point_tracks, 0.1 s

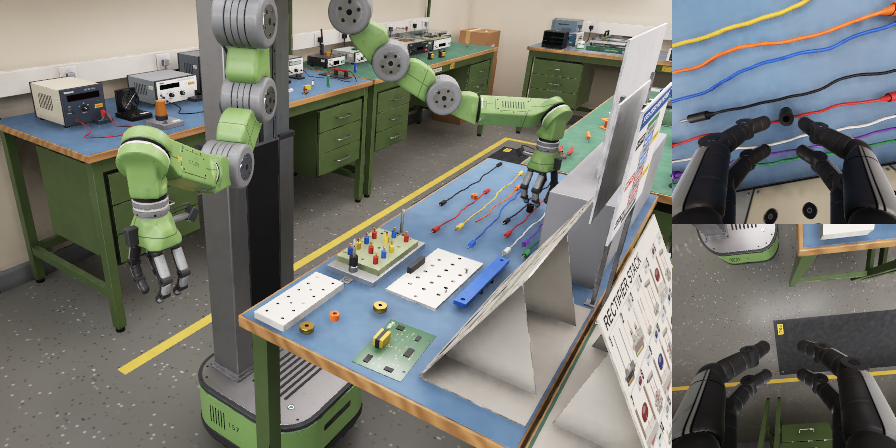R -318 115 1019, -3 90 43, 77 29 -57, 29, tips 19 -23 147, 18 22 147, -18 23 147, -18 -23 147. L 589 -75 1648, -3 90 43, 77 -25 58, 30, tips 18 23 146, 18 -23 147, -18 -23 147, -18 23 147. Base. Camera 1472, 3 -90 -43
0: (152.8, 226.6, 0.967)
1: (152.0, 281.3, 1.033)
2: (168.1, 291.1, 1.005)
3: (0.019, -0.023, 0.147)
4: (0.018, 0.022, 0.147)
5: (-0.018, 0.023, 0.147)
6: (-0.018, -0.023, 0.147)
10: (543.6, 158.6, 1.597)
11: (540.5, 195.7, 1.663)
12: (530.9, 199.5, 1.634)
13: (0.018, 0.023, 0.146)
14: (0.018, -0.023, 0.147)
15: (-0.018, -0.023, 0.147)
16: (-0.018, 0.023, 0.147)
base: (0.000, 0.000, 0.000)

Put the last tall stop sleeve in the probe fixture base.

0: (152.9, 226.6, 0.967)
1: (152.1, 281.4, 1.032)
2: (168.2, 291.2, 1.004)
3: (0.019, -0.022, 0.147)
5: (-0.018, 0.022, 0.147)
6: (-0.018, -0.022, 0.146)
10: (543.7, 161.7, 1.599)
11: (540.7, 198.6, 1.665)
12: (531.1, 202.4, 1.636)
13: (0.018, 0.023, 0.147)
